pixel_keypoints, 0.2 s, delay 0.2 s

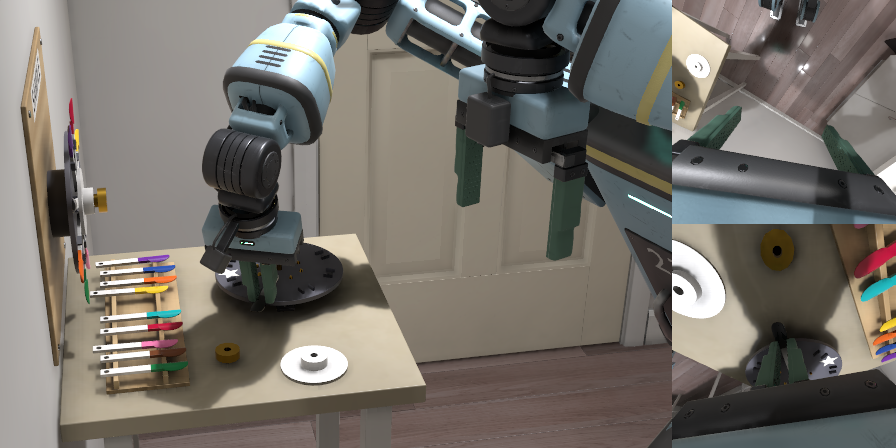R -93 84 1396, 6 73 68, -98 -9 19, 11. L 151 -7 952, 0 90 44, 53 38 -76, 110. Base. Camera 735, 0 -90 -44

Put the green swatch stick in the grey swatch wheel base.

R415494500446602498405595501 L684288500 B500500500
